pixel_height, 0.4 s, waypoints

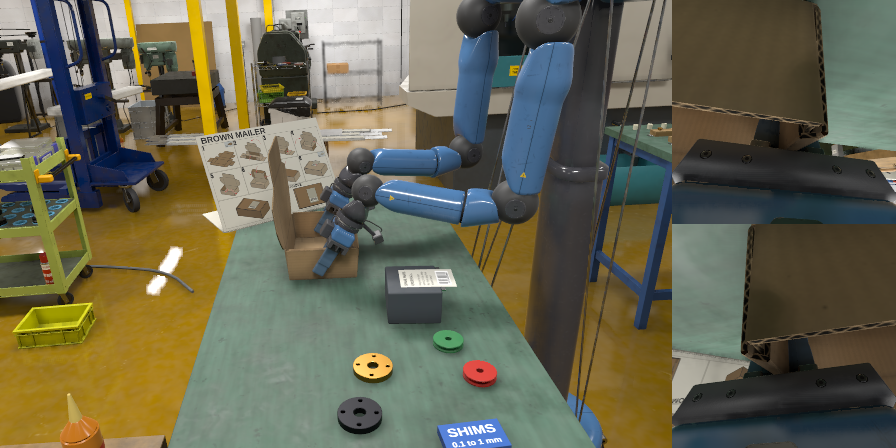R -68 584 1386, -54 84 0, 2 1 -100, 16. L -62 585 1139, -54 84 -3, 3 -2 -100, 16. Base. Camera 616, -1 38 92, 100 4 0

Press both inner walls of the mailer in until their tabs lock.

R319228027500500501499 L319268026500500501499 B500500500
